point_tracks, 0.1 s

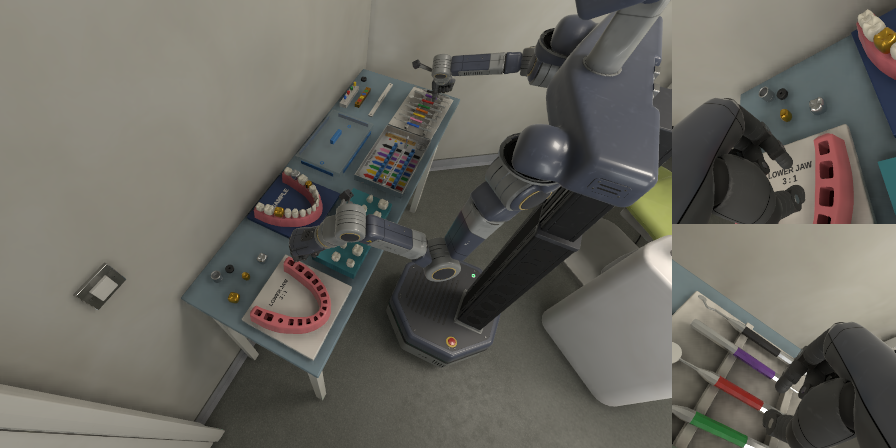R 419 -537 1486, 0 54 84, 49 -73 47, 8, tips 15 30 124, 15 63 126, 6 44 74, -10 40 66, -21 39 60. L -76 77 960, 0 54 84, 98 18 -12, 8, tips 15 -31 124, 15 -63 125, 6 -44 75, -10 -40 66, -21 -39 60. Base. Camera 1025, 0 -54 -84
0: (441.8, 69.6, 1.385)
1: (433.4, 97.3, 1.479)
2: (435.8, 93.6, 1.492)
3: (0.015, 0.030, 0.124)
4: (0.015, 0.063, 0.126)
5: (0.006, 0.044, 0.074)
6: (-0.010, 0.040, 0.066)
7: (-0.021, 0.039, 0.060)
10: (303.6, 228.1, 0.859)
11: (311.9, 252.3, 0.958)
12: (302.0, 250.4, 0.961)
13: (0.015, -0.031, 0.124)
14: (0.015, -0.063, 0.125)
15: (0.006, -0.044, 0.075)
16: (-0.010, -0.040, 0.066)
17: (-0.021, -0.039, 0.060)
base: (0.000, 0.000, 0.000)

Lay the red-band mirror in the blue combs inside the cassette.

0: (441.1, 74.3, 1.402)
1: (432.9, 101.4, 1.497)
2: (435.2, 97.7, 1.510)
3: (0.015, 0.031, 0.124)
4: (0.015, 0.063, 0.125)
5: (0.006, 0.044, 0.075)
7: (-0.022, 0.039, 0.059)
10: (303.7, 228.0, 0.859)
11: (312.0, 252.3, 0.958)
12: (302.0, 250.3, 0.961)
13: (0.015, -0.030, 0.125)
14: (0.015, -0.064, 0.126)
